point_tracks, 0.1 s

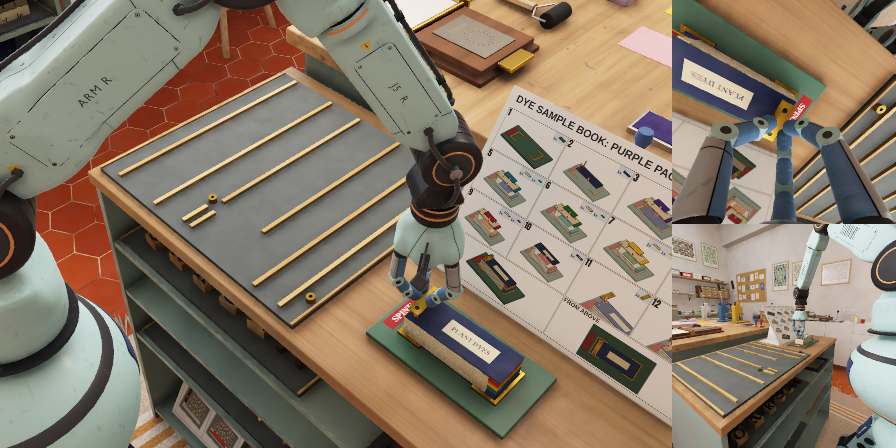R 118 93 1057, -3 72 70, -72 -50 48, 6, tips 0 -18 146, 6 4 146, -6 4 145. Base. Camera 880, 3 -72 -70
0: (430.3, 228.3, 0.974)
1: (427.6, 294.8, 1.051)
2: (413.3, 284.9, 1.063)
3: (0.000, -0.018, 0.146)
4: (0.006, 0.004, 0.146)
5: (-0.006, 0.004, 0.145)
base: (0.000, 0.000, 0.000)

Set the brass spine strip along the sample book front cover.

0: (427.1, 228.1, 0.978)
1: (425.9, 294.6, 1.055)
2: (414.7, 287.1, 1.065)
3: (0.000, -0.012, 0.144)
4: (-0.002, -0.001, 0.141)
5: (0.001, -0.001, 0.141)
